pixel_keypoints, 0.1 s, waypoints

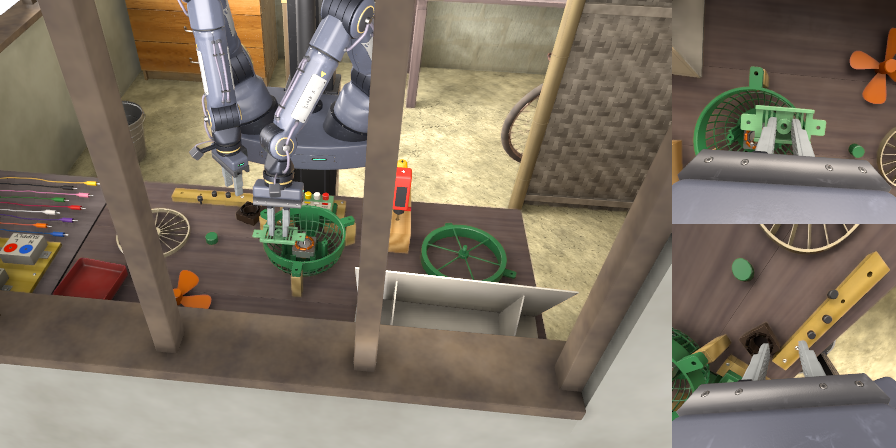R -276 -102 1562, -1 73 68, -63 -53 56, 41. L -136 15 1379, -4 88 47, -100 -8 6, 21. Base. Camera 1085, 1 -73 -68

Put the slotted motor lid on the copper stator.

R393387500 L442438500436506500450508500 B469534500
